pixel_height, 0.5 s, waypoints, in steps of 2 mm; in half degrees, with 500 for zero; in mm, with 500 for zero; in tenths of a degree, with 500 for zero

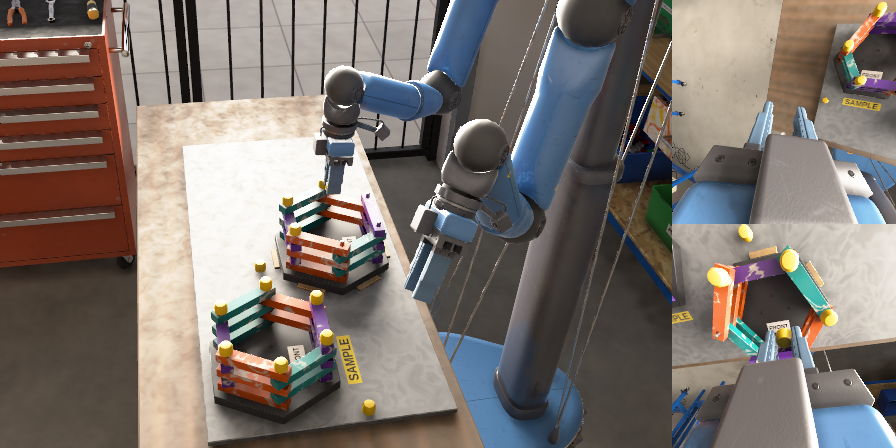R 33 961 1348, -6 100 -5, -19 3 98, 23. L 155 792 858, -33 84 -43, -19 39 90, 32. Base. Camera 2020, 3 62 78, 100 -4 0

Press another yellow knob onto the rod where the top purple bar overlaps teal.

R375206522501500496477 L418287614 B500500500
